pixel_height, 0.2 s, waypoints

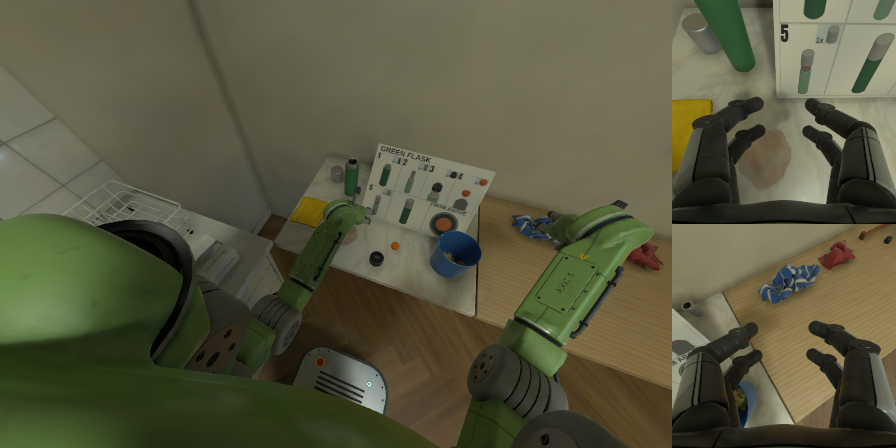R 602 502 315, 56 71 43, 61 0 -79, 56, tips 18 -36 147, 18 36 146, -18 35 146, -18 -35 146. L 86 675 533, 31 71 64, 90 -1 -43, 45, tips 18 31 147, 18 -31 146, -18 -31 146, -18 31 147. Base. Camera 795, 0 82 57, 100 0 0

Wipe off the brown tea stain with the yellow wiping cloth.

R564234293500500500501t500500499i500500500m500500500r500500500 L344207109500493501499t500500500m500499500r500500500 B500500500
